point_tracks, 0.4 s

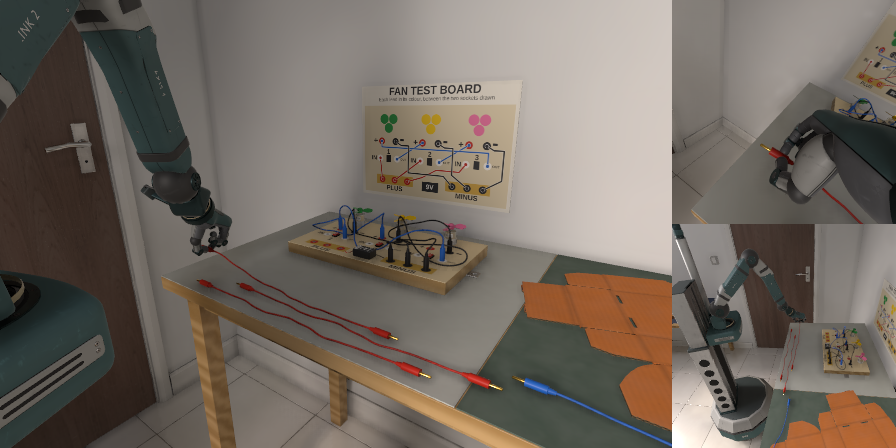R -279 64 899, -26 85 47, 54 -27 79, 0, tips 18 36 106, 19 56 107, 7 44 64. Base. Camera 364, -3 -95 -31
0: (214.7, 204.7, 0.843)
1: (204.6, 253.5, 0.891)
2: (211.8, 250.5, 0.907)
3: (0.018, 0.036, 0.106)
4: (0.019, 0.056, 0.107)
5: (0.007, 0.044, 0.064)
base: (0.000, 0.000, 0.000)

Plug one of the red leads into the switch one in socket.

0: (212.9, 199.5, 0.841)
1: (204.2, 249.3, 0.888)
2: (211.3, 246.0, 0.905)
3: (0.019, 0.042, 0.103)
4: (0.020, 0.050, 0.104)
5: (0.007, 0.044, 0.063)
